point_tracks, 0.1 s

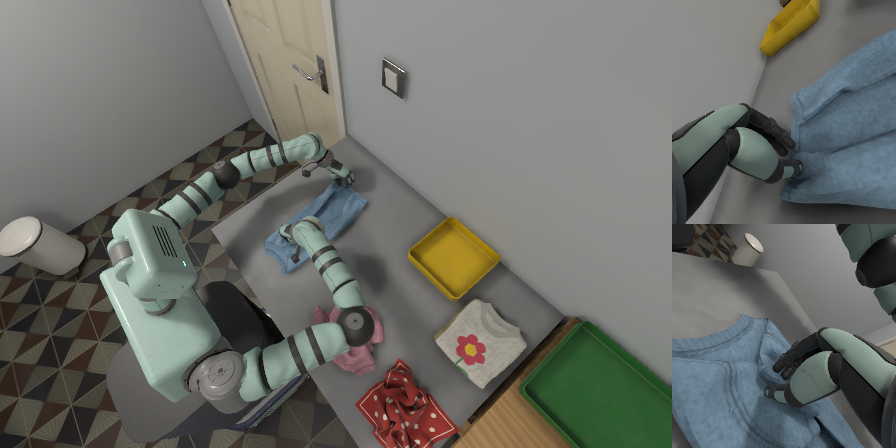R -149 57 1077, 7 42 90, -80 -51 30, 15, tips 12 25 105, 18 53 105, 3 53 106. L 28 -144 1163, 14 49 86, -95 -16 25, 14, tips 12 -26 105, 18 -53 105, 4 -52 105. Base. Camera 983, -11 -47 -88
0: (283.3, 225.0, 0.969)
1: (294.9, 242.6, 1.072)
2: (287.0, 237.1, 1.082)
3: (0.012, 0.025, 0.105)
4: (0.018, 0.053, 0.105)
5: (0.003, 0.053, 0.106)
10: (338.1, 162.0, 1.060)
11: (338.1, 183.0, 1.167)
12: (347.2, 184.2, 1.158)
13: (0.012, -0.026, 0.105)
14: (0.018, -0.053, 0.105)
15: (0.004, -0.052, 0.105)
base: (0.000, 0.000, 0.000)

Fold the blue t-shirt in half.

0: (282.4, 223.7, 0.970)
1: (296.0, 243.0, 1.069)
2: (287.3, 237.3, 1.082)
3: (0.013, 0.024, 0.105)
4: (0.018, 0.054, 0.105)
5: (0.003, 0.054, 0.106)
10: (337.3, 161.0, 1.063)
11: (338.2, 183.4, 1.167)
12: (348.2, 184.4, 1.156)
13: (0.012, -0.025, 0.105)
14: (0.018, -0.055, 0.105)
15: (0.004, -0.054, 0.105)
